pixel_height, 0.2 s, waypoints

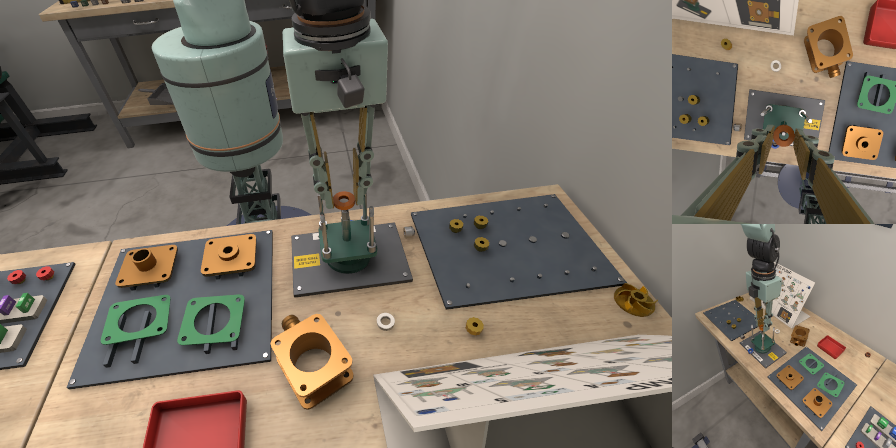R -15 393 469, 0 100 0, -99 0 -11, 36. Camera 563, -5 71 70, 100 7 0

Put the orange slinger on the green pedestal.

R342192163500500500490
